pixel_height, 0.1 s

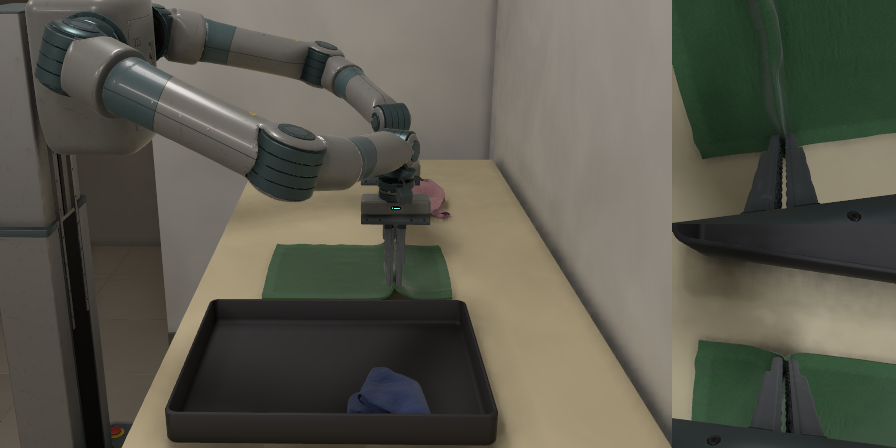R 108 611 1444, 0 100 1, -100 0 4, 5. L 116 613 1710, 0 100 0, -100 0 3, 5. Base. Camera 653, 0 33 95, 100 1 0

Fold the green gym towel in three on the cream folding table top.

R381258082500500500501 L378215080500500500501 B500500500
